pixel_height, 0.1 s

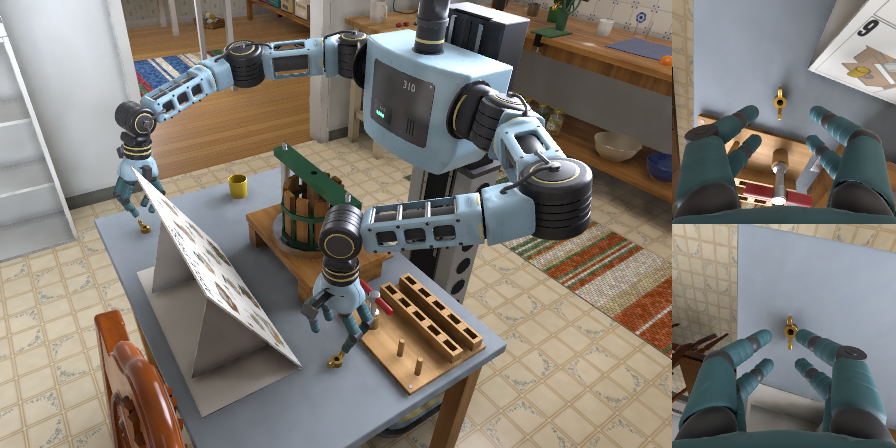R -453 668 966, -12 98 -13, 68 17 71, 24, tips 19 -20 131, 19 20 131, -19 20 131, -19 -20 131. L 27 659 582, 0 100 0, -79 0 61, 52, tips 19 34 130, 19 -34 131, -19 -34 131, -19 34 131. Base. Camera 734, 2 59 81, 100 -4 0

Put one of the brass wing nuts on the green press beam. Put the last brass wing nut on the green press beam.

R139206065500500500499t500500500i500500500m500499500r500500500 L338336064499503500499t500501500i500500500m500500500r500500500 B500500500
